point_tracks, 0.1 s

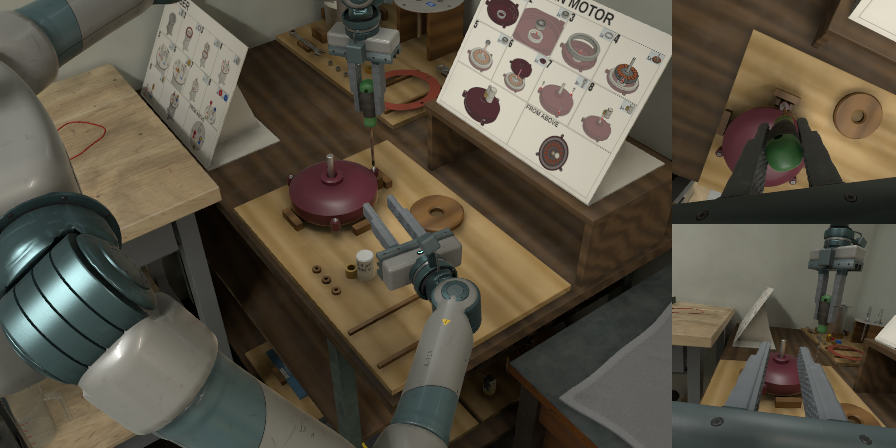R 77 -27 1318, -39 -58 71, 92 -31 25, 34. L 67 -235 1530, 11 73 68, 90 22 -38, 33. Base. Camera 1055, -8 -75 -66
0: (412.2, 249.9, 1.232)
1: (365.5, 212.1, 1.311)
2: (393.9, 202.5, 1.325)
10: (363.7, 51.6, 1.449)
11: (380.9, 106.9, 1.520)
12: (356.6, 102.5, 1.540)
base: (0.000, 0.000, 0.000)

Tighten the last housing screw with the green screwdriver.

0: (412.3, 250.1, 1.232)
1: (365.6, 212.2, 1.311)
2: (394.0, 202.6, 1.324)
10: (365.6, 53.1, 1.449)
11: (373.5, 104.8, 1.533)
12: (363.5, 106.7, 1.531)
